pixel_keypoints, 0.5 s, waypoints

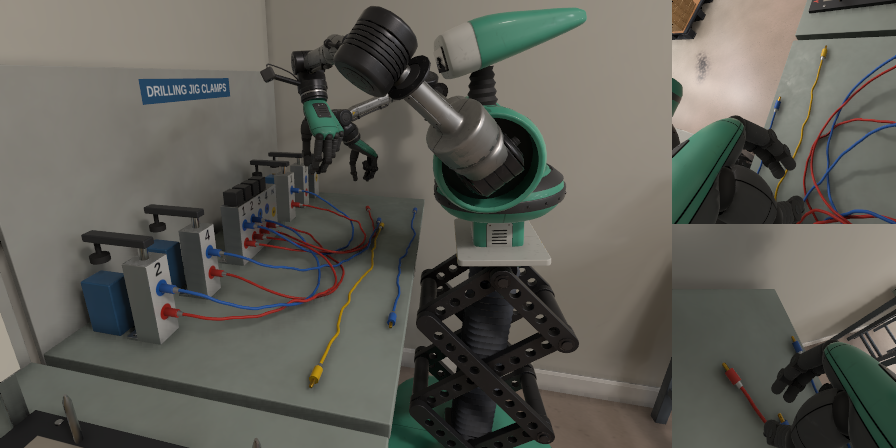R 85 -159 1323, -8 93 36, 91 -9 41, 25, tips 15 27 124, 24 67 125, 6 67 125, -10 40 66, -21 39 59. L -55 -133 880, -18 84 51, -51 -53 68, 25, tips 15 -27 124, 23 -67 125, 7 -66 125, -10 -40 66, -21 -39 59. Base. Camera 1310, 0 -94 -35

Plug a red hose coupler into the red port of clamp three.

R533409543527458557537457544t500500500i500500500m500500500r500500500l500500499 L483332500471405497479416503t500500500i500499500m500499500r500500500l500500500 B500500500
